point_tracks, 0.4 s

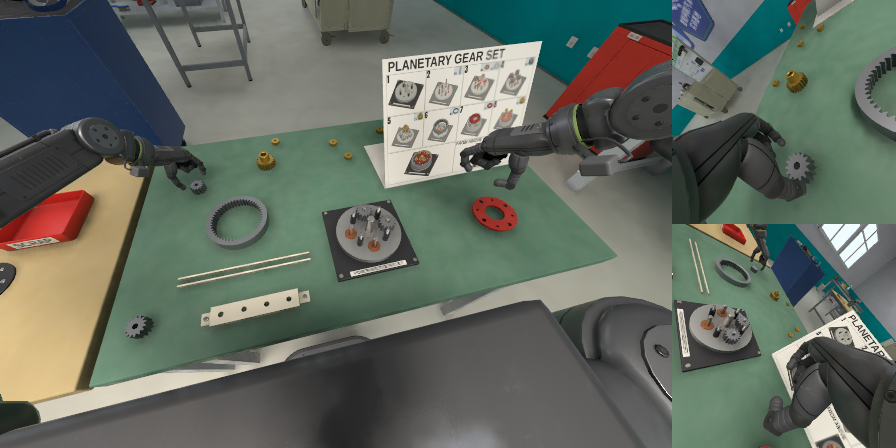R 268 -85 416, 0 54 84, -74 -57 36, 26, tips 14 13 90, 13 66 92, 5 37 62, -8 34 55, -18 33 49. L -385 -122 602, 0 55 84, -54 71 -46, 34, tips 12 -7 104, 12 -71 105, 5 -37 62, -9 -34 56, -18 -33 50. Base. Head -13 57. Camera 483, 0 -54 -84
0: (526.1, 116.7, 0.314)
1: (492.0, 183.6, 0.407)
2: (467.8, 171.4, 0.424)
3: (0.014, 0.013, 0.090)
4: (0.013, 0.066, 0.092)
5: (0.005, 0.037, 0.062)
6: (-0.008, 0.034, 0.055)
7: (-0.018, 0.033, 0.049)
10: (163.0, 139.3, 0.502)
11: (183.3, 184.0, 0.590)
12: (200.1, 171.6, 0.615)
13: (0.012, -0.007, 0.104)
14: (0.012, -0.071, 0.105)
15: (0.005, -0.037, 0.062)
16: (-0.009, -0.034, 0.056)
17: (-0.018, -0.033, 0.050)
base: (0.000, 0.000, 0.000)
head: (-0.218, 0.993)

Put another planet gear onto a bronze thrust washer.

0: (526.0, 116.6, 0.315)
1: (492.1, 183.6, 0.407)
2: (467.8, 171.4, 0.424)
5: (0.005, 0.037, 0.061)
10: (167.0, 145.6, 0.514)
11: (186.0, 188.3, 0.602)
12: (202.4, 175.8, 0.628)
13: (0.012, -0.007, 0.105)
14: (0.012, -0.072, 0.105)
16: (-0.009, -0.034, 0.055)
17: (-0.017, -0.033, 0.050)
head: (-0.215, 0.992)
